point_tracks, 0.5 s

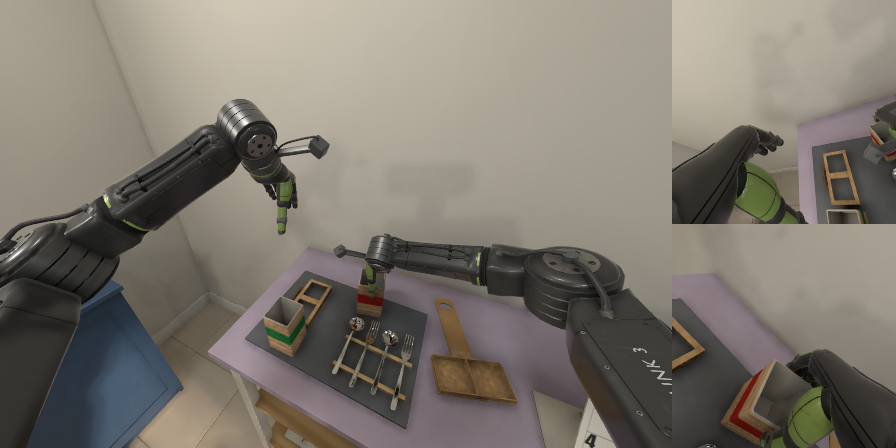R 113 179 708, 0 86 51, 22 -50 84, 72, tips 15 3 125, 21 90 125, 4 90 125, -12 91 122, -27 94 108. L -110 -20 523, 0 86 51, -3 51 -86, 96, tips 15 12 123, 21 -106 124, 4 -106 125, -13 -107 122, -28 -104 102. Camera 629, 0 -86 -51
0: (375.3, 250.1, 0.647)
1: (370.5, 292.9, 0.669)
2: (373.2, 271.4, 0.747)
3: (0.015, 0.003, 0.125)
4: (0.021, 0.090, 0.125)
5: (0.004, 0.090, 0.125)
6: (-0.012, 0.091, 0.122)
7: (-0.027, 0.094, 0.108)
10: (280.2, 161.3, 0.462)
11: (280.7, 227.6, 0.473)
12: (291.4, 203.0, 0.573)
13: (0.015, 0.012, 0.123)
14: (0.021, -0.106, 0.124)
15: (0.004, -0.106, 0.125)
16: (-0.013, -0.107, 0.122)
17: (-0.028, -0.104, 0.102)

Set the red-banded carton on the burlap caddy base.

0: (375.4, 250.7, 0.648)
1: (370.9, 290.9, 0.678)
2: (373.0, 273.8, 0.740)
3: (0.015, 0.021, 0.124)
4: (0.021, 0.081, 0.125)
5: (0.004, 0.085, 0.125)
6: (-0.012, 0.087, 0.122)
7: (-0.028, 0.086, 0.109)
10: (280.0, 161.6, 0.464)
11: (280.4, 227.7, 0.475)
12: (291.2, 203.1, 0.575)
